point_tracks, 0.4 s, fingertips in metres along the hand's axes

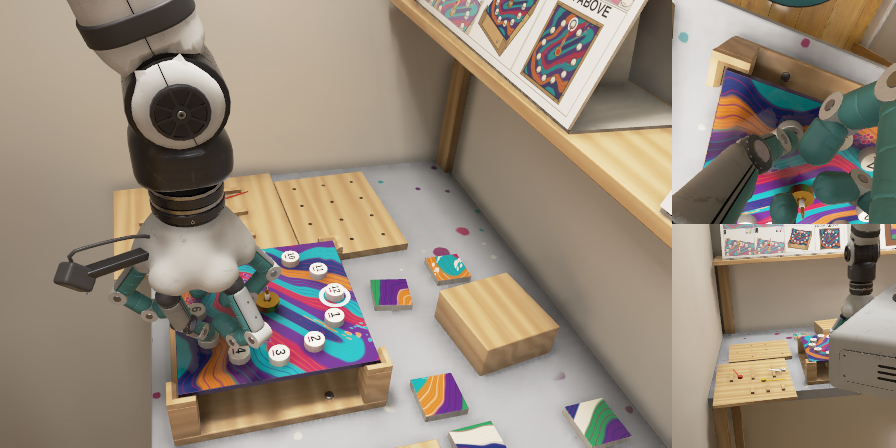R -129 106 561, -5 80 59, 32 -55 77, 23, tips 0 4 144, 26 -8 109, 16 22 108, -16 22 108, -26 -9 109. Base. Camera 510, 5 -80 -59
0: (191.4, 233.8, 0.490)
1: (192.0, 346.3, 0.545)
2: (213.9, 315.9, 0.578)
3 thumb: (0.000, 0.004, 0.144)
4 index: (0.026, -0.008, 0.109)
5 middle: (0.016, 0.022, 0.108)
6 ring: (-0.016, 0.022, 0.108)
7 little: (-0.026, -0.009, 0.109)
base: (0.000, 0.000, 0.000)

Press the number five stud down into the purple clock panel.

0: (204.1, 227.2, 0.484)
1: (203.4, 341.5, 0.539)
2: (224.7, 311.4, 0.572)
3 thumb: (0.000, -0.004, 0.148)
5 middle: (0.016, 0.021, 0.108)
6 ring: (-0.016, 0.022, 0.109)
7 little: (-0.026, -0.009, 0.108)
base: (0.001, 0.000, 0.001)
